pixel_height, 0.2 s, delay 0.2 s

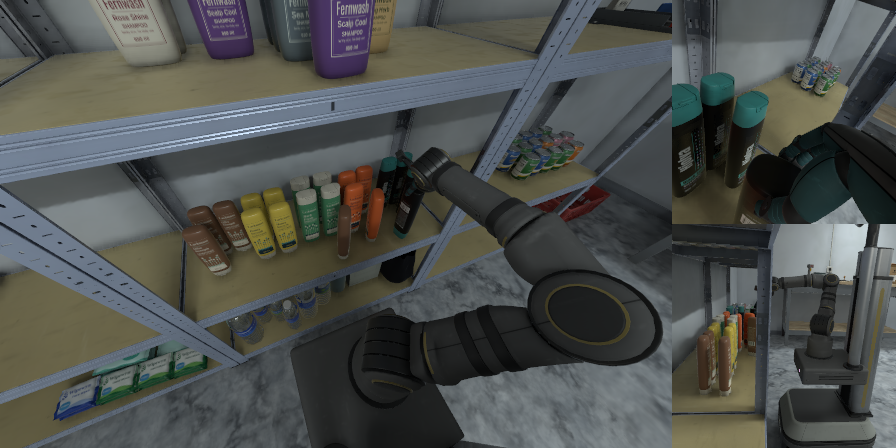R 235 438 514, -25 90 35, 87 5 49, 32, tips 13 15 104, 19 59 105, 3 60 106. Base. Camera 639, 0 75 66, 100 0 0

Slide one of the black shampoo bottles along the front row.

R413190202500500500502t500499500i500501500m500501500 B500500500
